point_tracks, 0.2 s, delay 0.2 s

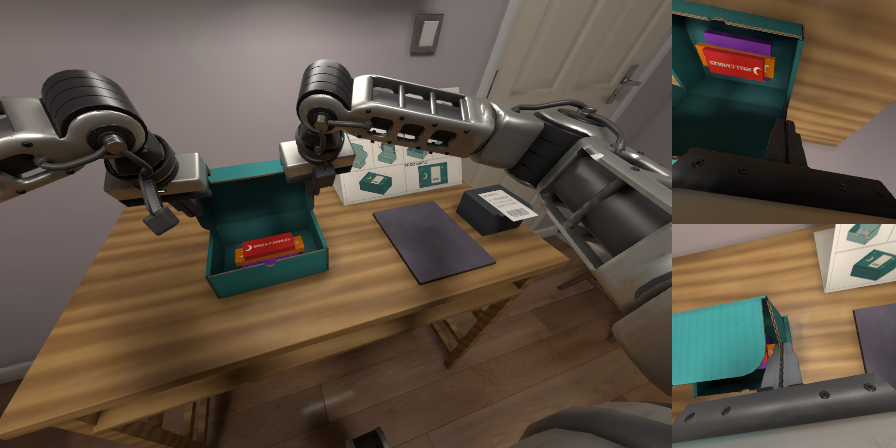R -46 -69 470, -16 37 91, 93 -24 26, 2. L -253 -26 420, -12 37 92, -97 16 -19, 2. Base. Head -17 41. Camera 434, 0 -75 -66
0: (317.5, 147.7, 0.361)
1: (306.5, 189.1, 0.467)
2: (317.1, 186.9, 0.473)
10: (152.2, 169.1, 0.310)
11: (185.3, 209.1, 0.418)
12: (198.7, 207.3, 0.423)
base: (0.000, 0.000, 0.000)
head: (-0.299, 0.722)

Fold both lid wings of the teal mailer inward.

0: (320.6, 195.4, 0.357)
1: (308.5, 206.3, 0.473)
2: (318.4, 205.4, 0.477)
10: (181.6, 219.3, 0.313)
11: (200.3, 227.5, 0.426)
12: (212.0, 224.2, 0.432)
head: (-0.297, 0.722)
